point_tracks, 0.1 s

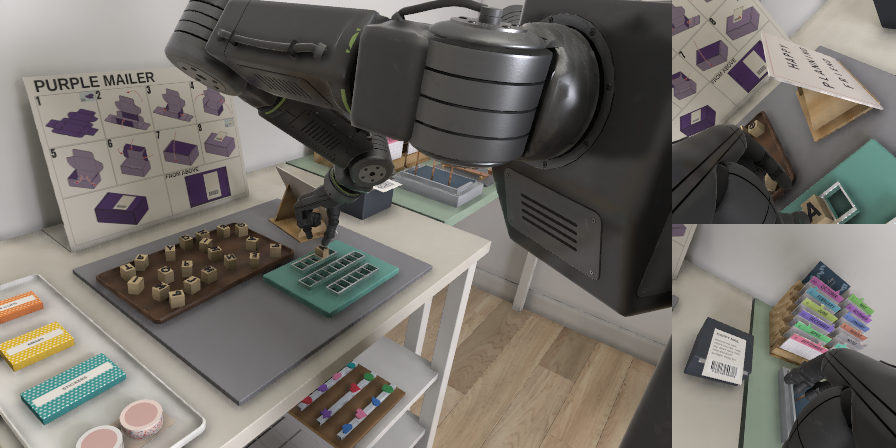R 232 -196 975, -9 90 43, -37 -43 82, 81, tips 13 -10 103, 18 89 104, 3 90 105, -11 90 102, -24 88 86. L -33 23 897, -8 91 42, 80 31 -52, 12, tips 13 -22 104, 13 -57 105, 5 -37 56, -8 -35 50, -19 -34 45. Base. Camera 1275, 9 -90 -43
0: (465.9, 58.6, 0.924)
1: (468.9, 129.6, 0.934)
2: (439.7, 116.0, 1.017)
3: (0.013, -0.010, 0.103)
4: (0.018, 0.089, 0.104)
5: (0.003, 0.090, 0.105)
6: (-0.011, 0.090, 0.102)
7: (-0.024, 0.088, 0.086)
10: (321.1, 172.5, 0.847)
11: (323.5, 238.7, 0.889)
12: (309.6, 232.9, 0.905)
13: (0.013, -0.022, 0.104)
14: (0.013, -0.057, 0.105)
15: (0.005, -0.037, 0.056)
16: (-0.008, -0.035, 0.050)
17: (-0.019, -0.034, 0.045)
base: (0.000, 0.000, 0.000)

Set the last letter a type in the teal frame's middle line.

0: (465.8, 58.6, 0.924)
1: (468.8, 129.6, 0.934)
2: (439.6, 115.9, 1.017)
10: (289.3, 162.5, 0.850)
11: (295.3, 228.4, 0.895)
12: (279.0, 223.6, 0.908)
13: (0.013, -0.021, 0.104)
14: (0.013, -0.058, 0.105)
15: (0.005, -0.038, 0.058)
16: (-0.008, -0.034, 0.054)
17: (-0.018, -0.033, 0.048)
